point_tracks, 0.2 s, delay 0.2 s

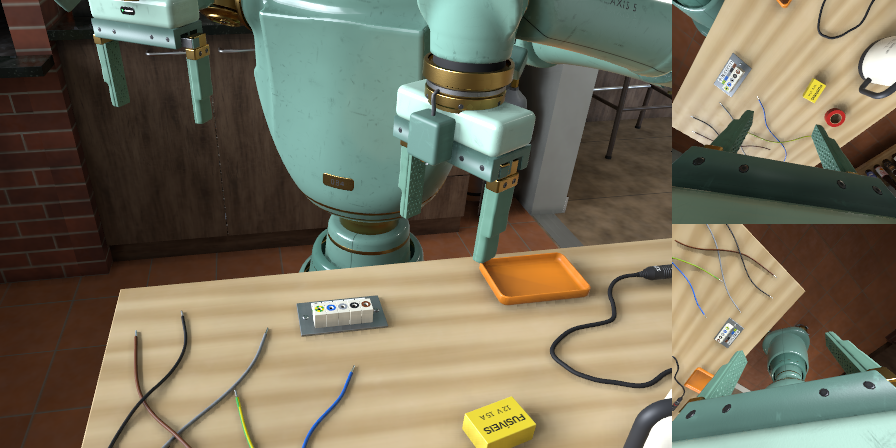R -204 -140 664, -1 84 54, -90 -23 36, 110. L 101 0 528, -2 85 53, 61 43 -67, 82. Camera 1325, 0 -85 -53
0: (140.5, -8.3, 0.600)
1: (205.1, 110.8, 0.641)
2: (115.7, 93.1, 0.687)
10: (462.7, 97.3, 0.464)
11: (489.1, 248.5, 0.494)
12: (406.9, 200.9, 0.562)

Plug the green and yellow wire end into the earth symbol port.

0: (140.3, -13.3, 0.598)
1: (205.1, 106.4, 0.639)
2: (115.4, 89.1, 0.685)
10: (394.7, 160.9, 0.481)
11: (392.3, 304.1, 0.509)
12: (375.0, 249.1, 0.580)
